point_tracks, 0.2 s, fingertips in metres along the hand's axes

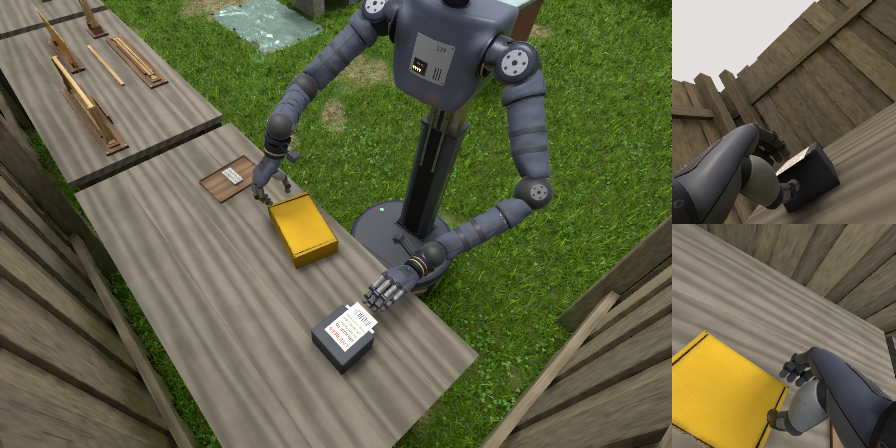R -174 -86 1163, 28 56 78, -84 54 -8, 48, tips 15 15 125, 21 78 125, 4 79 125, -13 79 121, -28 80 109. L 94 202 1013, -64 76 9, 40 23 89, 35, tips 15 -22 124, 21 -72 126, 4 -71 125, -12 -72 122, -28 -74 109. Base. Camera 1005, 1 -61 -79
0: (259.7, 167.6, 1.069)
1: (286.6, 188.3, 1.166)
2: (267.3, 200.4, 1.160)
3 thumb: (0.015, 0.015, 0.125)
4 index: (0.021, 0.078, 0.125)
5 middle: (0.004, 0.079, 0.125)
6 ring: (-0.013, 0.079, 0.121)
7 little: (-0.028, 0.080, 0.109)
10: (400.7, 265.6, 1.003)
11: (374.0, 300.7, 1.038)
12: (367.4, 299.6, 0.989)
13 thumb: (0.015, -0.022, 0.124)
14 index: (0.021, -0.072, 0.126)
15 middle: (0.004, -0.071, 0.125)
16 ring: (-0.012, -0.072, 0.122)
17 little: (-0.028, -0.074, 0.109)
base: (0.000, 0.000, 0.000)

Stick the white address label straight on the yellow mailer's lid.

0: (259.6, 167.9, 1.069)
1: (283.5, 190.4, 1.165)
2: (270.1, 198.8, 1.161)
3 thumb: (0.015, 0.026, 0.125)
4 index: (0.021, 0.067, 0.125)
5 middle: (0.004, 0.067, 0.125)
6 ring: (-0.013, 0.067, 0.121)
7 little: (-0.028, 0.069, 0.109)
10: (396.3, 272.1, 0.993)
11: (368.8, 307.2, 1.024)
12: (363.1, 306.6, 0.984)
13 thumb: (0.015, -0.026, 0.124)
14 index: (0.021, -0.067, 0.125)
15 middle: (0.004, -0.067, 0.125)
16 ring: (-0.012, -0.066, 0.122)
17 little: (-0.028, -0.069, 0.109)
base: (0.000, 0.000, 0.001)
